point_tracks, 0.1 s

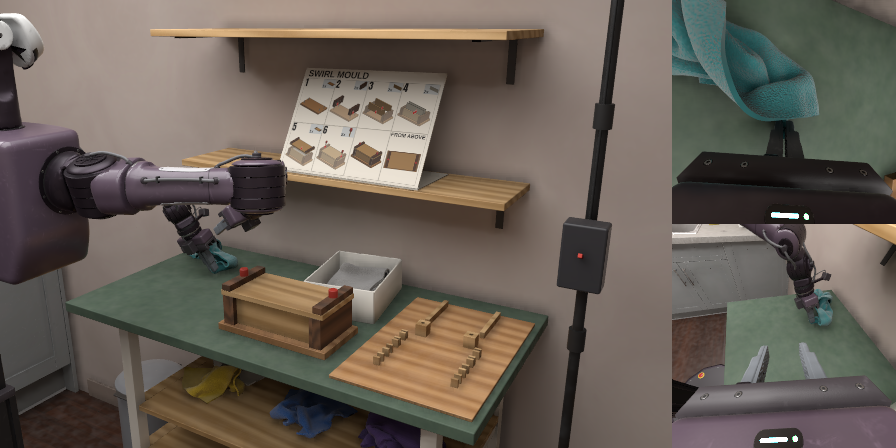R -273 5 1600, -56 37 74, 66 -33 67, 43. L -373 130 1933, 42 82 38, 79 -13 -60, 3. Base. Camera 1588, 0 -95 -30
0: (248.1, 206.5, 1.511)
1: (216.0, 229.4, 1.579)
2: (235.6, 221.1, 1.621)
10: (191.5, 233.5, 1.888)
11: (214.3, 265.6, 1.926)
12: (209.2, 266.2, 1.940)
base: (0.000, 0.000, 0.000)

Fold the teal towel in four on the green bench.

0: (248.1, 206.4, 1.512)
1: (216.0, 229.4, 1.579)
2: (235.6, 221.0, 1.621)
10: (186.7, 227.4, 1.867)
11: (208.7, 260.1, 1.909)
12: (204.3, 260.4, 1.921)
